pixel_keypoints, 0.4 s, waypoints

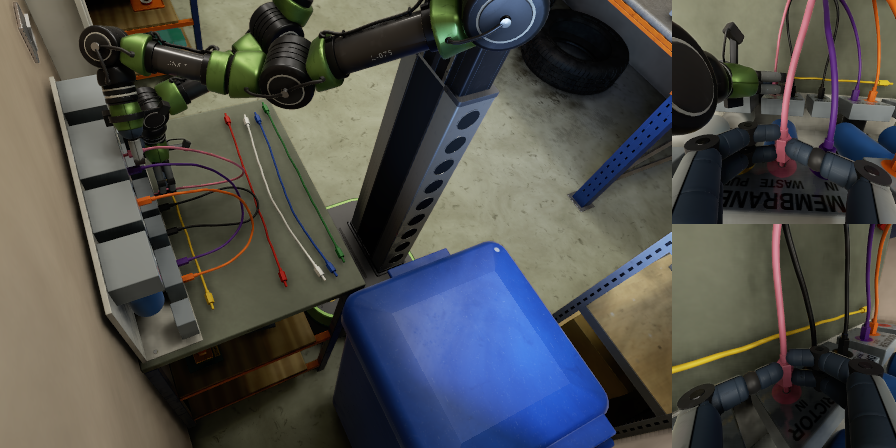R -436 -79 1216, 10 91 39, 45 31 -84, 4, tips 0 -9 126, 12 10 130, -12 13 131. L -433 -153 1027, -16 53 83, 39 81 -44, 4, tips 0 10 125, 12 -11 131, -12 -12 131. Base. Camera 1084, 14 -52 -84

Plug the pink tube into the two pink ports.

R314386494325453492326456497t500520483i500481487m500478486 L284337493296400495295391492t500481485i500520486m500521486 B500500500
